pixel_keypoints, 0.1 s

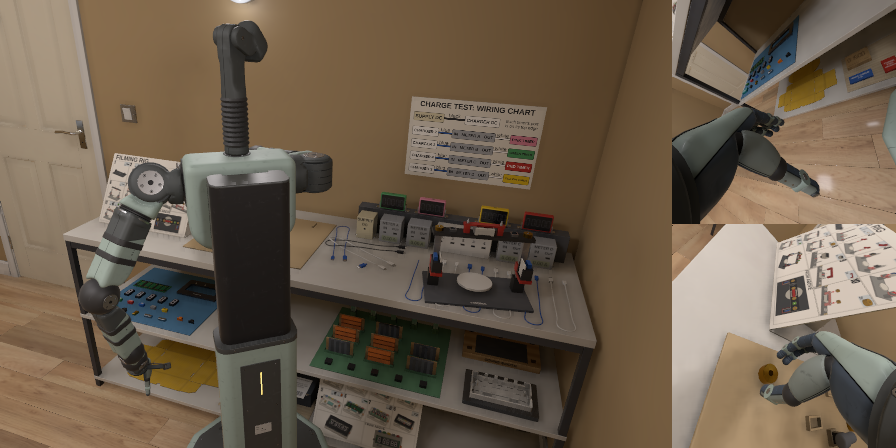R -525 38 1866, -4 92 40, -66 -32 67, 41, tips 12 13 104, 19 66 105, 6 67 105, -8 34 55. L -601 504 1521, -2 91 42, 34 40 -85, 81, tips 13 10 103, 18 -89 104, 3 -90 105, -11 -90 102. Base. Camera 1620, 3 -92 -40

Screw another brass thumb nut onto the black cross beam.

R365475505371522503363512507t500499500i500500500m500500500r500500500 L307689500312750500312718500t500500500 B500500500
